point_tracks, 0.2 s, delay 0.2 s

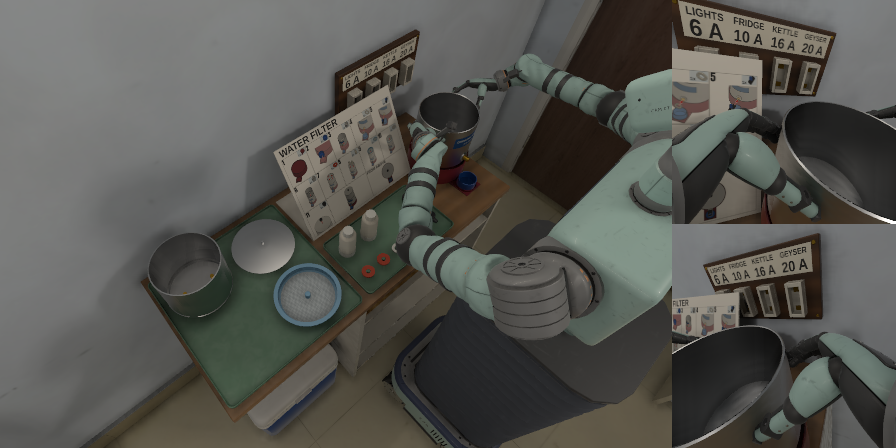R 392 -371 1292, -56 81 15, -70 -57 43, 80, tips 6 -7 103, 16 88 104, 4 83 105. L 277 -274 1227, 59 -14 79, 70 57 -42, 81, tips 10 10 103, 15 -90 104, 2 -84 106. Base. Camera 1870, 0 -55 -83
0: (485.2, 70.2, 1.274)
1: (475.0, 111.0, 1.270)
2: (448.1, 96.6, 1.313)
3: (0.006, -0.007, 0.103)
4: (0.016, 0.088, 0.104)
5: (0.004, 0.083, 0.105)
10: (410.7, 128.8, 1.132)
11: (442.8, 138.5, 1.206)
12: (415.6, 122.2, 1.248)
13: (0.010, 0.010, 0.103)
14: (0.015, -0.090, 0.104)
15: (0.002, -0.084, 0.106)
base: (0.000, 0.000, 0.000)

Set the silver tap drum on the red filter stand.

0: (484.6, 71.2, 1.276)
1: (472.4, 110.8, 1.275)
2: (449.5, 98.6, 1.311)
3: (0.013, 0.002, 0.106)
4: (0.017, 0.081, 0.107)
5: (0.004, 0.082, 0.105)
10: (411.7, 128.8, 1.135)
11: (442.3, 137.4, 1.211)
12: (418.0, 123.0, 1.249)
13: (0.016, 0.003, 0.106)
14: (0.017, -0.086, 0.106)
15: (0.003, -0.084, 0.106)
